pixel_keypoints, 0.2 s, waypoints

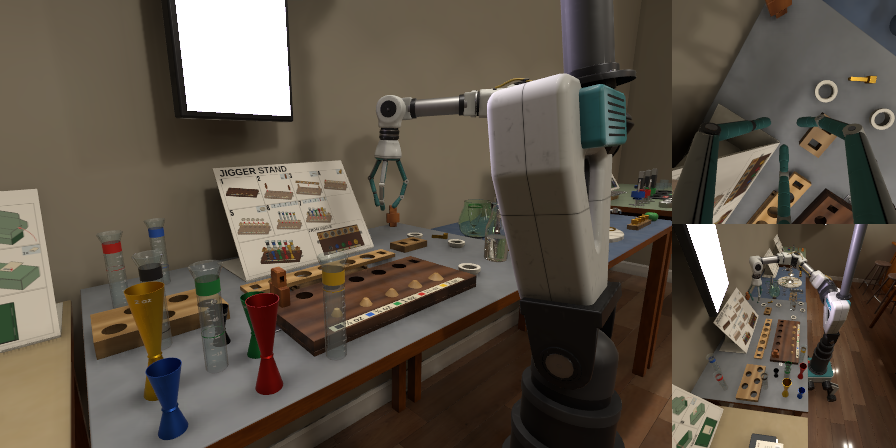R 156 -61 1132, -2 96 29, 65 23 -72, 46, tips 0 -30 199, 25 15 199, -25 15 199. Base. Camera 308, -3 -98 -21

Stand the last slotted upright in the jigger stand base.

R553414563545463566556470563t500499500i499500500m500500500 B500500500
